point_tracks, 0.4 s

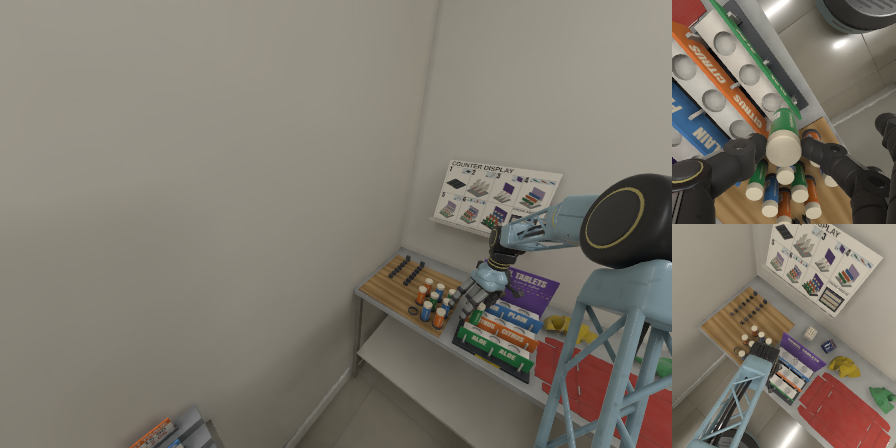R 530 295 821, -1 89 46, -98 9 -19, 29, tips 0 -27 176, 30 96 176, 0 25 177, -30 96 176. Base. Camera 854, 0 -89 -46
0: (490.5, 278.1, 0.766)
1: (485.3, 302.4, 0.826)
2: (473.9, 304.4, 0.817)
3: (0.000, -0.027, 0.176)
4: (0.030, 0.096, 0.176)
5: (0.000, 0.025, 0.177)
6: (-0.030, 0.096, 0.176)
base: (0.000, 0.000, 0.000)

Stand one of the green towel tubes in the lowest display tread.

0: (528.2, 298.1, 0.717)
1: (518.3, 323.0, 0.775)
2: (510.2, 324.8, 0.768)
3: (0.000, -0.019, 0.173)
4: (0.030, 0.095, 0.176)
5: (0.000, 0.012, 0.173)
6: (-0.030, 0.095, 0.176)
